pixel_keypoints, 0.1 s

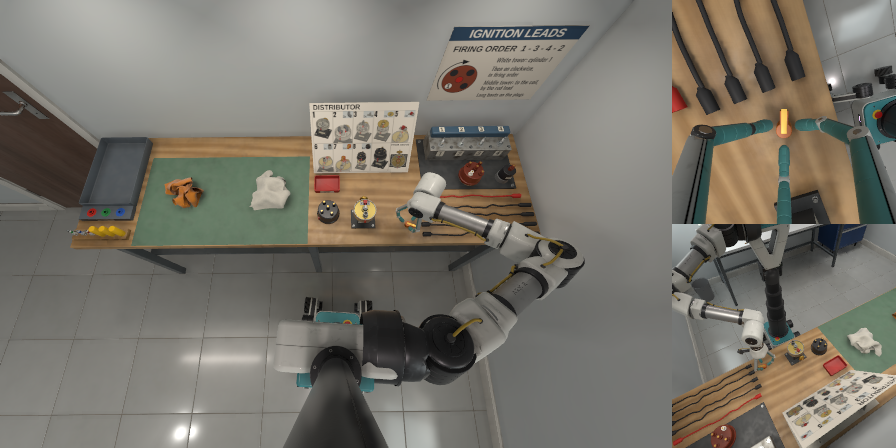R 296 -7 1168, 1 36 93, -77 60 -22, 34, tips 0 -23 199, 20 12 200, -20 12 200. Base. Camera 1922, -1 -36 -93

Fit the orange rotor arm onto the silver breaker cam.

R578481514575492512566504513t500500500i500500500m500500500 B500500500
